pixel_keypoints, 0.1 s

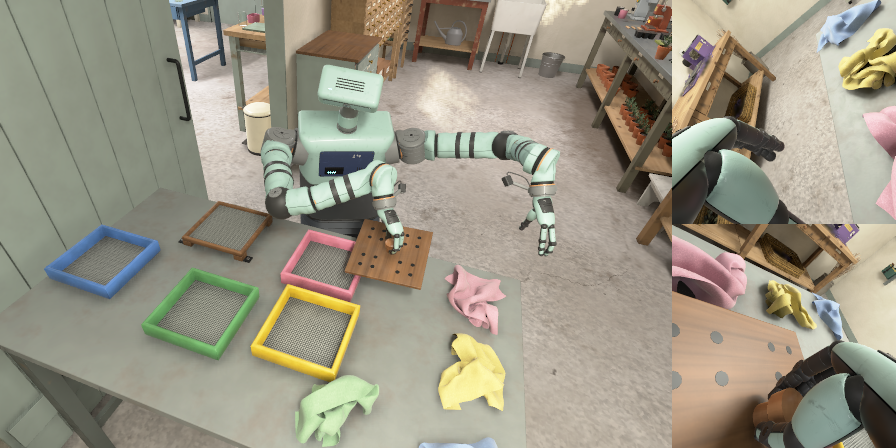R 157 64 1105, -5 77 63, 35 60 -72, 16, tips 13 23 104, 18 52 105, 4 52 106. L 514 40 1024, -5 77 63, -17 -63 76, 81, tips 13 10 103, 18 -89 104, 3 -90 105. Base. Camera 858, 4 -77 -63

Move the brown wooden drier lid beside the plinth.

R559482500550528495554535505t501513497i500491497m500495498 L712466500 B500500500
